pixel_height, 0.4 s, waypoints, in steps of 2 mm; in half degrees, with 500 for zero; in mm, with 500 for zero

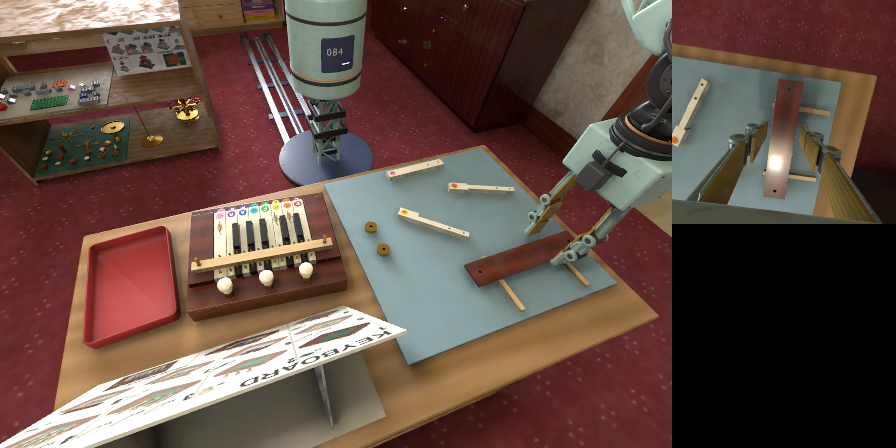R 444 505 370, 0 100 0, 34 0 -94, 64. Camera 1332, 2 78 62, 100 -2 0

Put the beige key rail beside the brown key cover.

R546221448500500500500
